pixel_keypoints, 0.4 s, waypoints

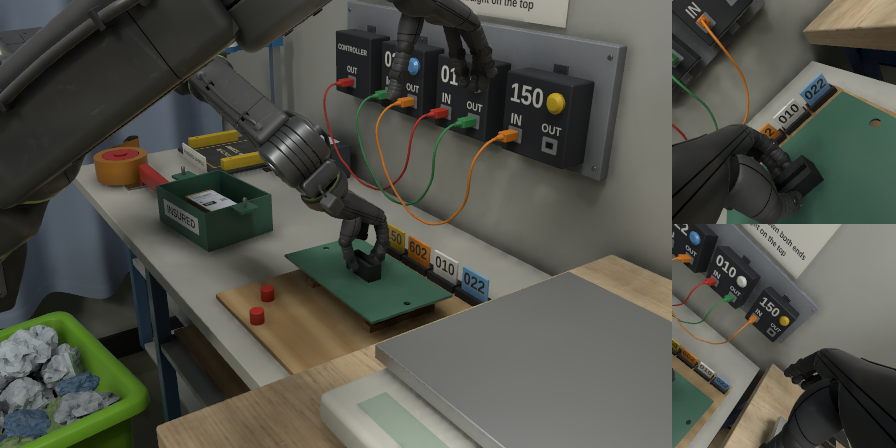R 102 -147 747, 0 91 40, 86 -21 47, 81, tips 13 -10 103, 18 89 104, 3 90 105, -11 90 102, -24 88 86. L 38 53 993, 1 91 40, -85 22 -49, 16, tips 13 -26 104, 20 -54 105, 6 -54 105, -8 -34 48, -18 -34 43. Base. Camera 512, -1 -91 -40

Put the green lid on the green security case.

R599125500555299501630282500 L474356546470476547482471540t501482494i499509497m499508496r500499499l500499500 B500500500
